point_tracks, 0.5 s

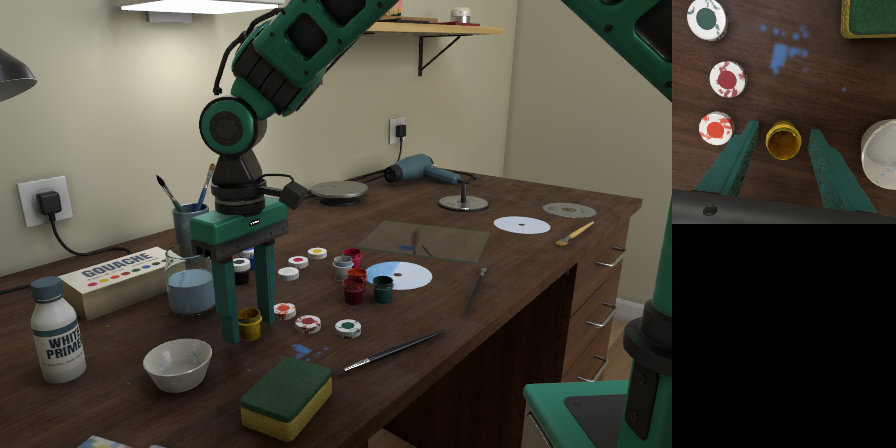R -121 137 716, 1 95 31, -61 26 -75, 56. Camera 377, -2 -95 -32
0: (242.0, 240.8, 0.678)
1: (267.3, 311.2, 0.745)
2: (227.1, 333.2, 0.688)

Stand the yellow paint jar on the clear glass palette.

0: (242.0, 240.4, 0.679)
1: (260.8, 314.4, 0.735)
2: (234.4, 328.8, 0.697)
